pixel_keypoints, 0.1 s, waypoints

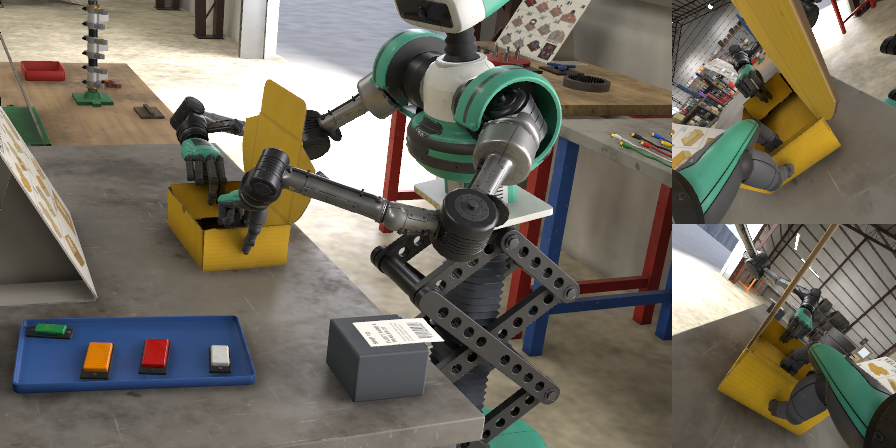R -250 -49 1948, 5 99 -9, 40 -11 -91, 35, tips 15 19 125, 24 69 125, 6 69 125, -10 44 59, -22 39 60. L -165 36 1755, -17 88 45, 35 48 -80, 3, tips 15 -37 124, 19 -55 124, 5 -55 125, -10 -44 55, -22 -42 51. Base. Camera 688, 9 -94 -34

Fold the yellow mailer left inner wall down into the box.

R372393498373483501381477498t500498499i500506500m500507500r500497504l500500500 L417460503412551505409543502t505462480i501516492m500517489r500500501l500500501 B500500500
